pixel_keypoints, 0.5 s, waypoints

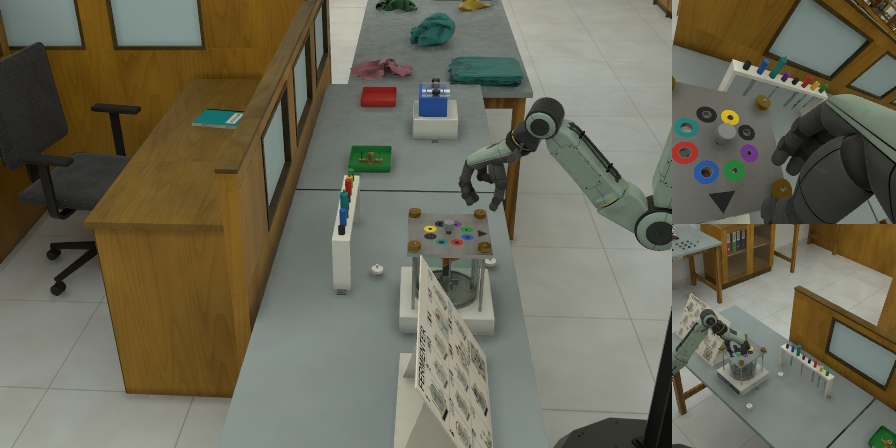R 343 -55 1865, 3 87 50, -75 -31 58, 37, tips 19 28 149, 31 84 150, 8 84 149, -13 49 80. Base. Camera 1151, -3 -87 -49

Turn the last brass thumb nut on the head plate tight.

R650404472661477479633474466t500500500i500500500m500500500r500500500 B500500500
